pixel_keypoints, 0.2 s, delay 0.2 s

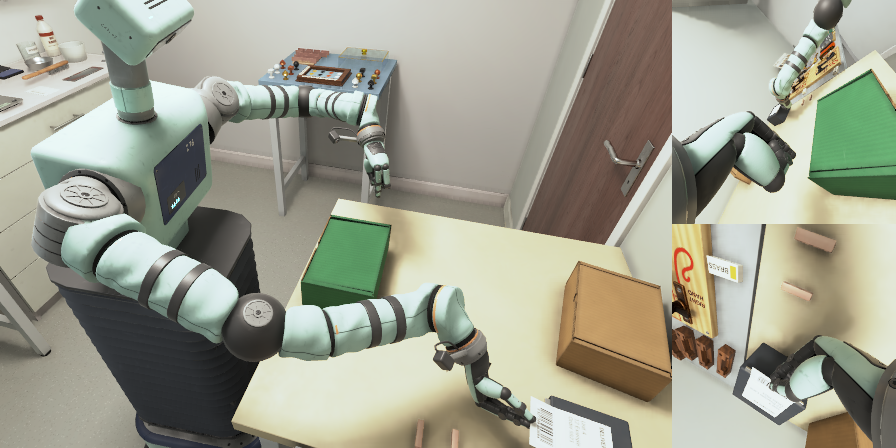R 284 292 589, 74 43 -52, -1 78 63, 0, tips 13 32 104, 18 40 105, 4 41 105. L 97 -71 902, 9 92 38, -33 -33 89, 0, tips 18 -37 67, 15 -41 105, 5 -36 62. Base. Camera 677, 1 -77 -63

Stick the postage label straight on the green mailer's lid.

R616691461t501508497i499494498m500496498 L538374500t501499500i500500500m500500501 B500500500
